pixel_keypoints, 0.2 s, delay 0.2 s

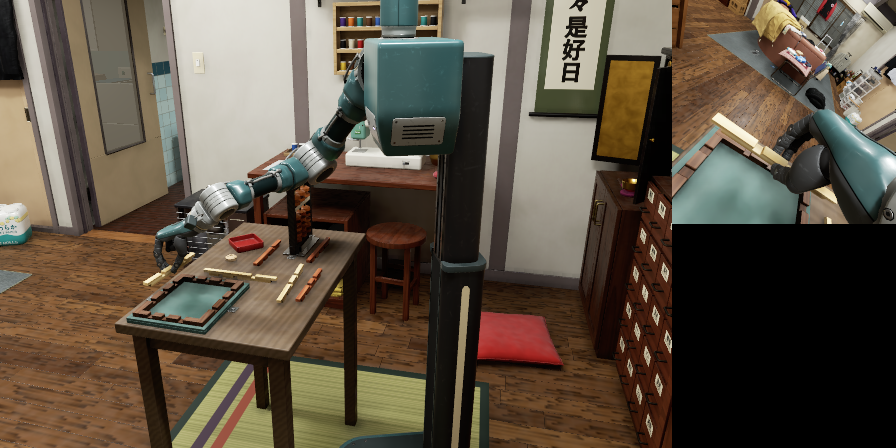R -417 106 1377, -18 92 33, -96 -25 16, 8, tips 16 34 124, 24 57 125, 7 56 125, -10 43 56, -22 42 51. Base. Camera 1440, -2 -94 -35

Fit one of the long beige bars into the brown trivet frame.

R330521511339587512332586512t501508498i499497499m500496498r500500500l500500500 B500500500
